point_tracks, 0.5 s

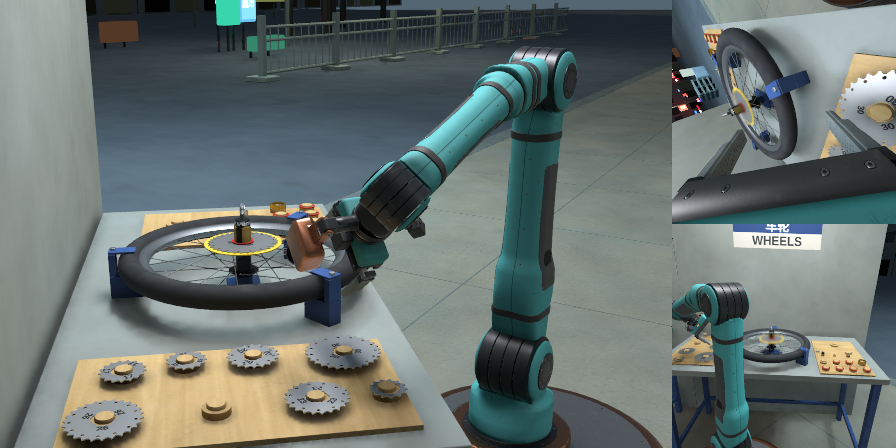R 3 58 1352, -38 44 81, 32 89 -33, 110. Camera 601, 0 -96 -28
0: (365.5, 226.4, 1.254)
1: (324.8, 223.4, 1.374)
2: (349.0, 292.3, 1.330)

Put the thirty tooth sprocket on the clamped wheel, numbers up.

0: (443.8, 284.3, 1.178)
1: (367.9, 257.9, 1.252)
2: (393.2, 335.7, 1.257)
